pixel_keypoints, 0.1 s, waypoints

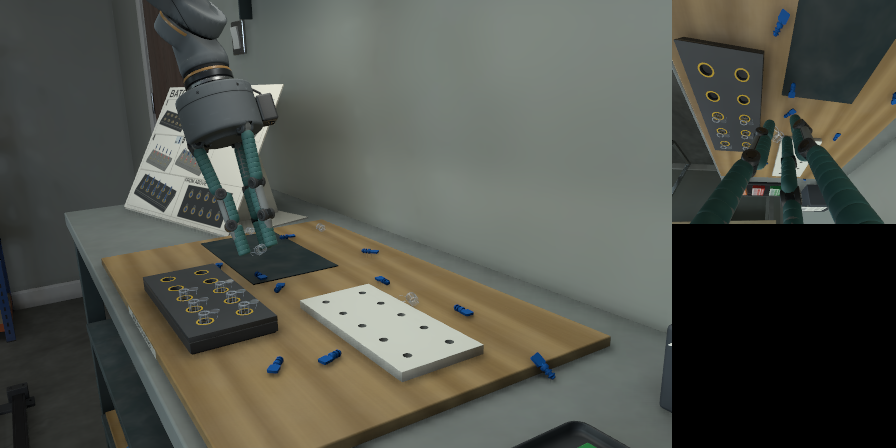R -99 20 743, 30 95 -4, 20 -2 98, 27. Base. Camera 278, -4 -97 -25

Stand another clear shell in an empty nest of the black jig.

R363402518402515501391533484
